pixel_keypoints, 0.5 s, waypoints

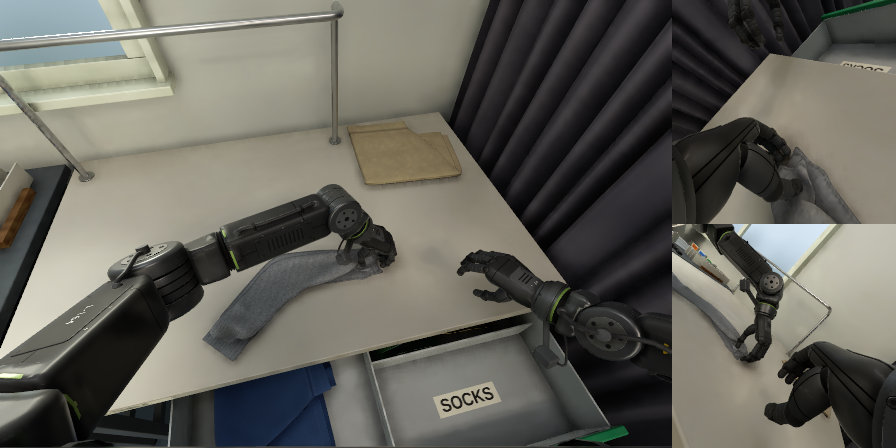R 250 106 568, -29 24 93, -55 -84 4, 34, tips 13 16 104, 17 63 106, 3 63 105, -10 63 102, -23 64 92. L 84 86 686, -9 61 79, -99 3 -14, 31, tips 12 -16 104, 18 -60 105, 4 -60 105, -11 -59 102, -23 -58 91. Base. Head 0 53. Camera 1392, 0 -60 -80

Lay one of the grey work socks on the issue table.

R689576501640601501626568500t500500501i500500500m500500501r500500500l500500500 L547509505525557502540556501t500492500i500506500m500508500r500510500l500508500 B500500500
